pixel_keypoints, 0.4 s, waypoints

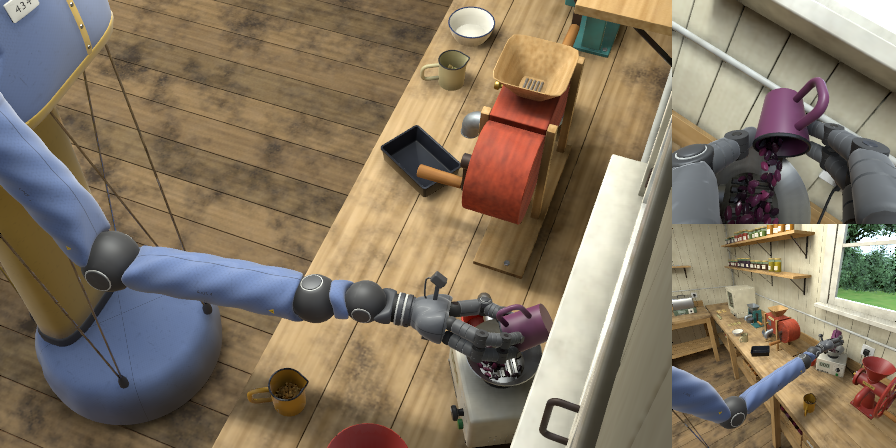R 308 191 1676, 97 19 -14, -22 43 -87, 59, tips 0 -44 176, 15 37 178, -15 38 178. Camera 2586, -5 -60 -80

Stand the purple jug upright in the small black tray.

R604645502671645496669675504t500523495i500482496m500483496
